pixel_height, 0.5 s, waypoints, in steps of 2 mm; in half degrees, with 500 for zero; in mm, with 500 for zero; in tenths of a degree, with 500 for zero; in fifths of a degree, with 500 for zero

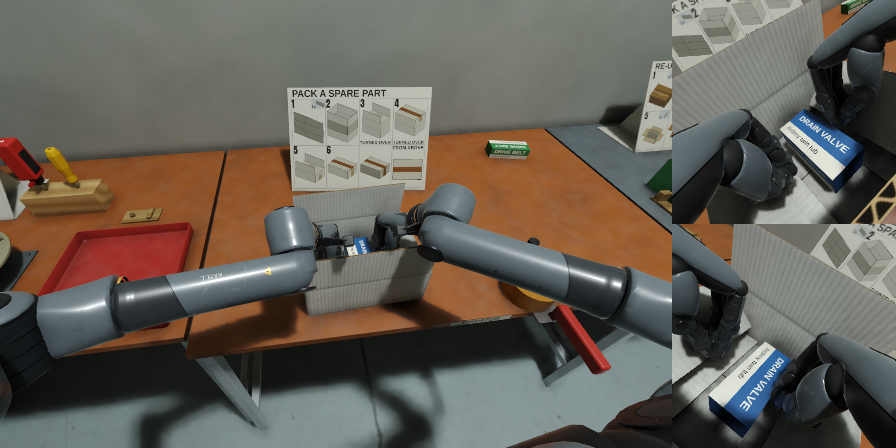R 103 550 444, -20 97 -16, -38 8 92, 0, tips 15 45 121, 24 50 124, 6 50 124, -13 49 120. L -1 549 417, 25 96 -9, -8 -8 -99, 0, tips 15 -46 122, 24 -51 124, 6 -50 124, -13 -49 120. Base. Head -14 46. Camera 1444, 0 72 70, 100 0 0

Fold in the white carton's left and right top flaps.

R389258433505500485500t507531481i498478488m500490494r499504501 L324270434501500516500t507469481i498522489m500511494r499497502 B500500500
